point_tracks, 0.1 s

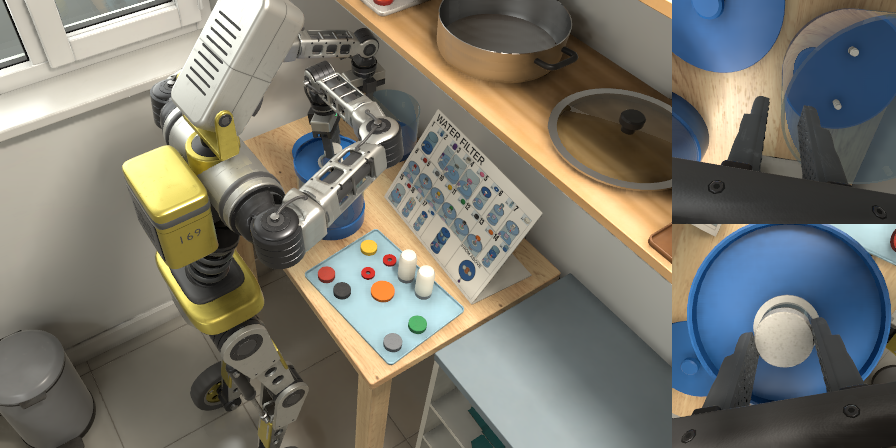R -7 -194 1663, 14 68 72, -28 72 -63, 43. L 76 -335 1889, 0 66 75, 89 -35 30, 25. Base. Camera 2134, 0 -66 -75
0: (325.2, 107.3, 1.577)
1: (335.6, 137.7, 1.683)
2: (328.6, 154.2, 1.643)
10: (362.9, 70.3, 1.798)
11: (368.6, 103.0, 1.895)
12: (354.8, 107.6, 1.882)
base: (0.000, 0.000, 0.000)

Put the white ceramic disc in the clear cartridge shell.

0: (324.6, 108.1, 1.579)
1: (334.5, 139.7, 1.682)
2: (328.6, 153.5, 1.648)
10: (362.8, 70.3, 1.798)
11: (368.6, 103.0, 1.895)
12: (354.8, 107.6, 1.882)
